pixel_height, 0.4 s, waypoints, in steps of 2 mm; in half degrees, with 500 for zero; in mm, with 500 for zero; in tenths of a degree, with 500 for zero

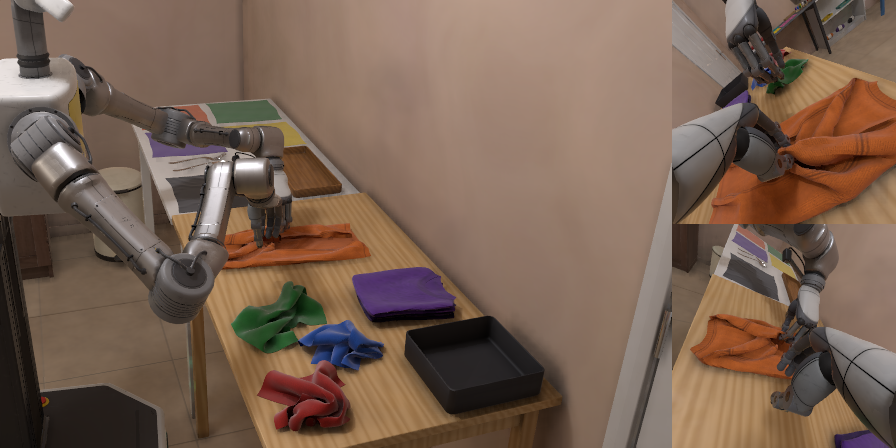R -146 854 1649, 0 100 0, 19 0 98, 33, tips 15 26 134, 25 76 135, 7 76 135, -11 76 131. L -131 917 1822, 2 100 -5, -35 5 94, 0, tips 18 -45 132, 25 -62 135, 6 -62 135, -11 -58 131. Base. Camera 1747, 2 44 90, 100 -4 0

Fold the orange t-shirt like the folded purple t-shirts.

R261236446500500500499t500500500i500499500m500499500r500499500 L270220424495502498499t500491497i499509497m500503498r500500500 B500500500
